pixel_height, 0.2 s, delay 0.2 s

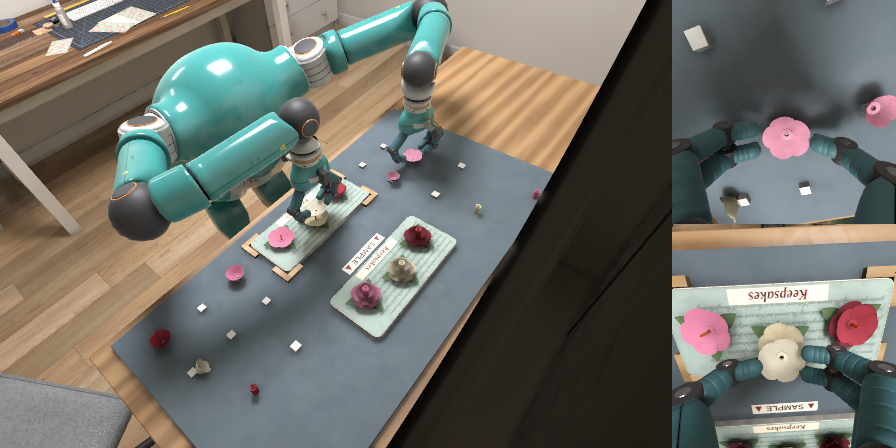R -90 652 591, 2 100 2, 64 -3 76, 36, tips 0 -29 130, 12 24 131, -12 23 131. L 145 689 785, 2 100 1, -87 3 -50, 47, tips 0 34 130, 12 -30 131, -12 -30 131. Base. Camera 715, -6 77 64, 100 7 0

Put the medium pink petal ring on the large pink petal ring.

R314208056500501500497t500502499i500498499m500499500 L412156024500500500489t500496500i500507500m500508500 B500500500
